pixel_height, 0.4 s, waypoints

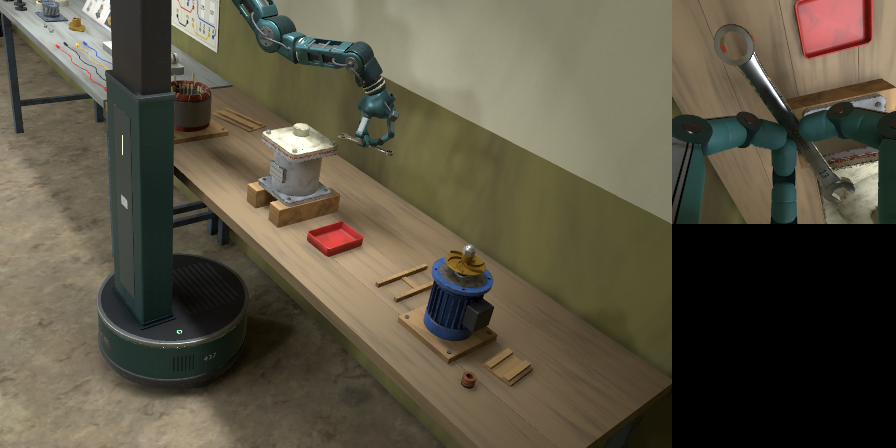R 190 723 1667, -2 100 -3, -100 -2 9, 7, tips 0 -7 137, 18 11 137, -6 4 137. Base. Camera 986, 7 51 86, 99 -13 0

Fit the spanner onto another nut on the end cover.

R345147264500480501493t500503498i494497497m505497496 B500500500
